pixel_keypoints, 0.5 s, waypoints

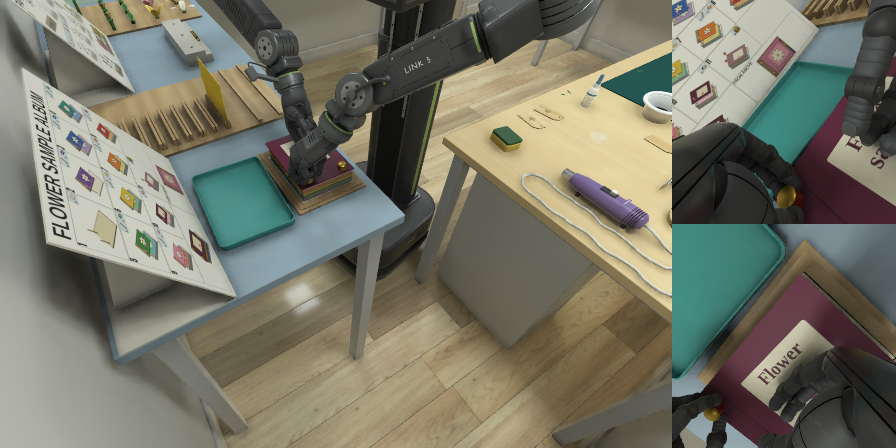R -59 -174 772, 48 79 -37, -12 48 87, 18, tips 13 24 105, 20 55 105, 5 54 105, -8 34 56, -18 33 50. L -54 -96 740, 1 63 77, 97 -20 14, 9, tips 10 -29 103, 20 -50 105, 5 -51 105, -8 -34 48, -18 -34 43. Base. Camera 1368, 1 -64 -77

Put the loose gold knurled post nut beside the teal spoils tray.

R447322506472367501471388508t500500500i500500499m500511501r500500500l499500500 L467355499471423506469433495t504491497i498507497m500507497r500500500l500500500 B500500500
